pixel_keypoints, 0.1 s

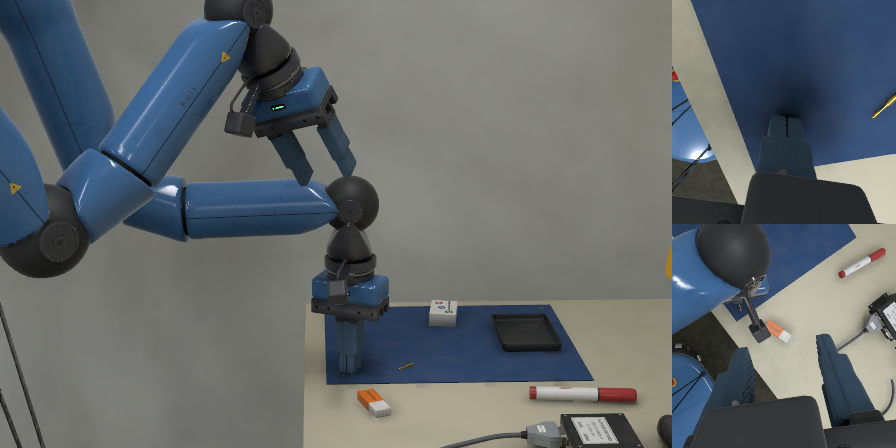R -14 -68 1344, 42 75 52, 87 -16 -47, 50. L 20 188 1535, 0 96 28, 93 10 -36, 0. Camera 626, -1 -96 -28

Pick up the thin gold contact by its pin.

R444293500 L513580500526706498501700502
